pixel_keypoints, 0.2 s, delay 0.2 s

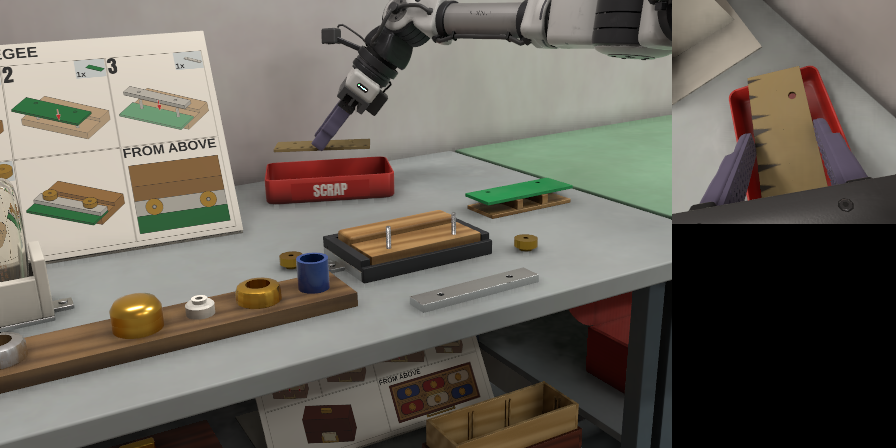R -22 -137 1195, -59 76 28, 5 -31 95, 54. Base. Camera 1128, -5 -95 -31

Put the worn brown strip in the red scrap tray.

R532303507486400512488388502 B500500500
